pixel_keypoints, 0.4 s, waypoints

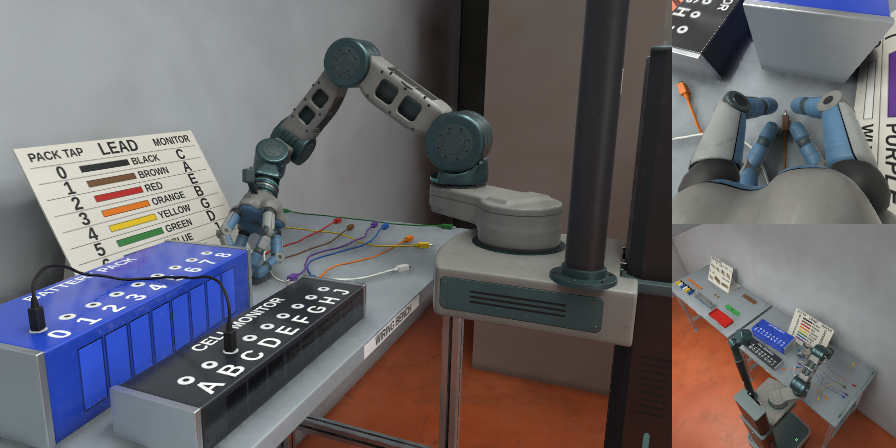R -163 75 1093, -10 80 -60, -61 42 67, 31, tips 0 -25 158, 25 0 158, 0 25 157, -25 0 157. Base. Camera 360, -1 -97 -23

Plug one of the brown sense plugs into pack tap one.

R422496503417567507405579500t500506500i494500500m500495500r505500500 B500500500
